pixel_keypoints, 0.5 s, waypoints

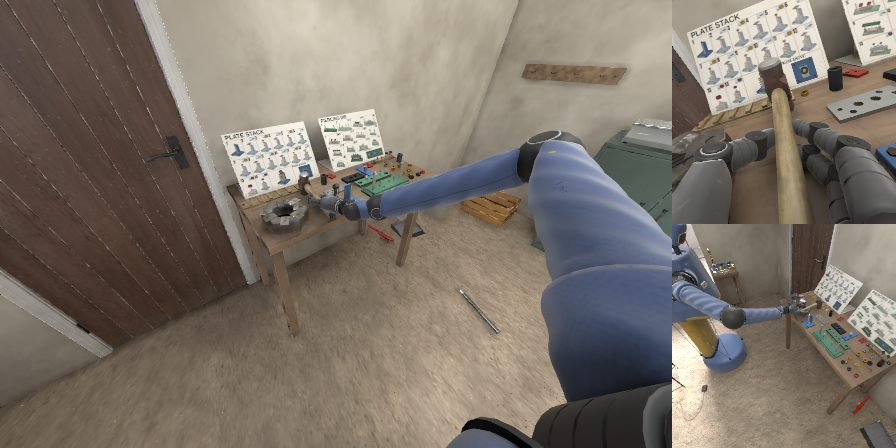R -86 -110 1009, -56 -23 79, 82 0 58, 11, tips 0 -19 176, 15 18 178, -15 12 177. Base. Head -14 38. Camera 1377, 0 -78 -62

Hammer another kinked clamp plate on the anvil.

R494433404474430411478431405t500525488i500478491m500484493 B500500500
